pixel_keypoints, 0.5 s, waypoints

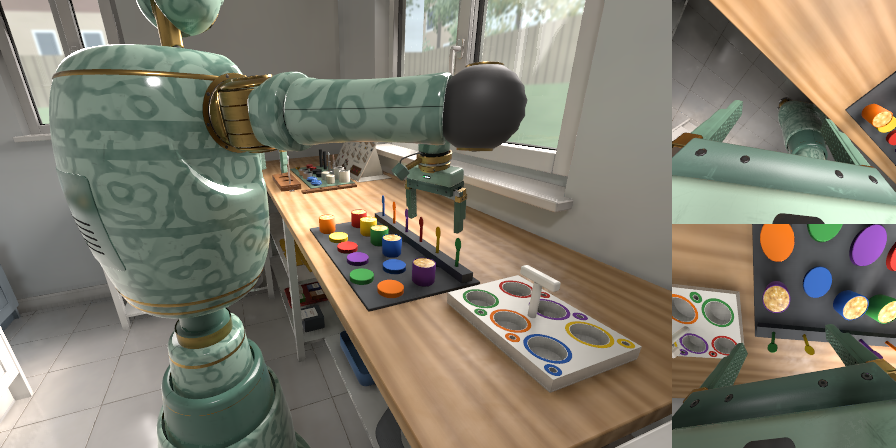R 218 -10 741, 13 89 44, -62 -27 73, 110. L -226 -203 1200, 4 93 36, 75 21 -63, 110. Base. Camera 419, -4 -93 -36

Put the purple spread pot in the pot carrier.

R596417479616514460572487477 L433364500 B500500500
